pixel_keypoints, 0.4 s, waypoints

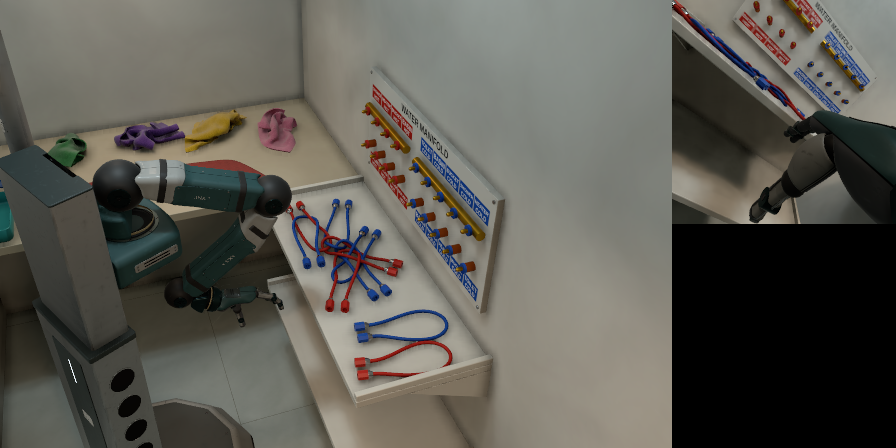R -203 241 1882, 46 63 63, 86 -48 -15, 96, tips 15 -12 123, 21 106 124, 4 106 125. Base. Camera 2046, 0 -81 -59

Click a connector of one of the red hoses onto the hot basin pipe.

R400594500 B519500500
